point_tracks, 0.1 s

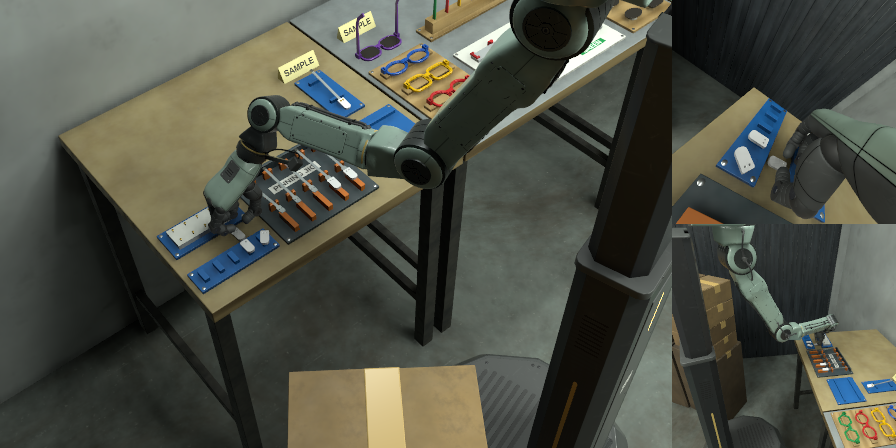R -204 4 1752, 6 65 76, -81 48 -35, 7, tips 22 38 129, 24 75 131, 8 52 90, -13 48 80. Base. Camera 1324, -5 -66 -75
0: (229.1, 185.9, 1.661)
1: (243.4, 222.0, 1.757)
2: (232.6, 228.1, 1.747)
3: (0.022, 0.038, 0.129)
4: (0.024, 0.075, 0.131)
5: (0.008, 0.052, 0.090)
6: (-0.013, 0.048, 0.080)
base: (0.000, 0.000, 0.000)

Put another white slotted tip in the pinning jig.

0: (228.4, 189.2, 1.664)
1: (242.1, 225.0, 1.760)
2: (231.5, 231.2, 1.750)
4: (0.023, 0.075, 0.130)
6: (-0.014, 0.048, 0.079)
